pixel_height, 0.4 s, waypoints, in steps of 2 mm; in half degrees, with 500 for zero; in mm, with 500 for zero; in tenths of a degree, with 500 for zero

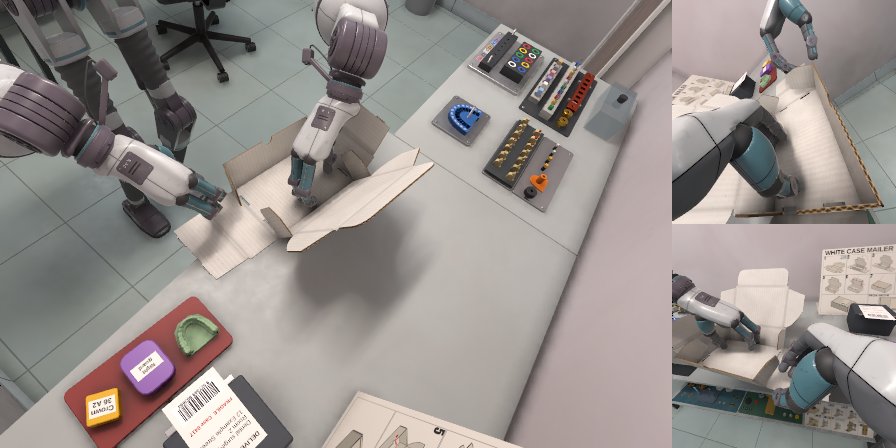R -127 594 408, 42 82 39, 75 -7 -66, 30, tips 22 33 153, 30 84 155, 6 83 155. L 74 624 476, 17 98 -13, 49 3 87, 71, tips 21 -12 153, 30 -103 155, 6 -103 154. Base. Camera 1498, 15 85 51, 98 -18 0

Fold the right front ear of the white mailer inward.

R220176452500505500497t500502500i500499500m500499500 L314182433497500502484t505489499i500500500m500500500 B500500500
